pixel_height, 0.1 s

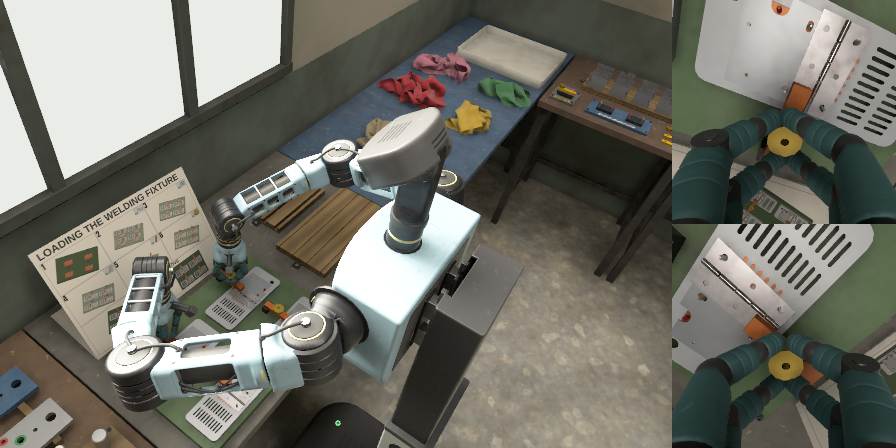R -166 1102 889, 0 100 1, -99 0 -14, 0, tips 19 -7 131, 19 9 131, -19 8 131, -19 -6 130. L -298 1102 704, 0 100 0, -24 0 -97, 0, tips 20 5 131, 19 -8 131, -19 -5 131, -19 9 131. Base. Camera 1139, 7 70 71, 99 -10 0

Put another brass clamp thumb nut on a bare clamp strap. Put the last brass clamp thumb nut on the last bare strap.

R230274037500575501500t500502499i500496498m500495498r500503499 L164330037500576500500t499497499i500506497m500505498r500496499 B500500500
